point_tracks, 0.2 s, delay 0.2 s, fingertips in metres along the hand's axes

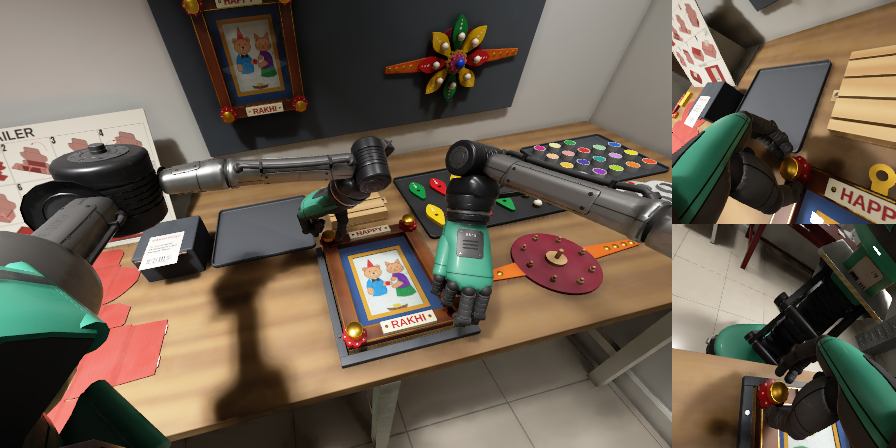R 202 125 463, 7 74 67, -22 67 -71, 35, tips 15 22 124, 24 72 125, 7 72 125, -10 40 66, -21 39 60. L -18 18 604, 8 74 67, 87 29 -41, 35, tips 15 -22 125, 24 -72 125, 7 -72 126, -10 -40 66, -21 -39 60. Base. Head 30 35. Camera 481, -7 -74 -67
0: (481.1, 250.8, 0.382)
1: (459.6, 286.8, 0.482)
2: (462.7, 316.6, 0.443)
3 thumb: (0.015, 0.022, 0.124)
4 index: (0.024, 0.072, 0.125)
5 middle: (0.007, 0.072, 0.125)
6 ring: (-0.010, 0.040, 0.066)
7 little: (-0.021, 0.039, 0.060)
10: (320.2, 184.3, 0.523)
11: (337.9, 235.7, 0.593)
12: (315.6, 227.9, 0.615)
13 thumb: (0.015, -0.022, 0.125)
14 index: (0.024, -0.072, 0.125)
15 middle: (0.007, -0.072, 0.126)
16 ring: (-0.010, -0.040, 0.066)
17 little: (-0.021, -0.039, 0.060)
base: (0.000, 0.000, 0.000)
head: (0.522, 0.609)

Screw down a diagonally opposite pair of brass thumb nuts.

0: (480.9, 250.7, 0.383)
1: (460.2, 289.2, 0.479)
2: (461.8, 313.6, 0.447)
3 thumb: (0.015, 0.026, 0.124)
4 index: (0.024, 0.067, 0.125)
5 middle: (0.007, 0.067, 0.125)
10: (320.2, 184.0, 0.523)
11: (335.4, 234.7, 0.595)
12: (318.1, 228.2, 0.613)
13 thumb: (0.015, -0.028, 0.125)
14 index: (0.024, -0.067, 0.125)
15 middle: (0.006, -0.066, 0.126)
head: (0.522, 0.608)
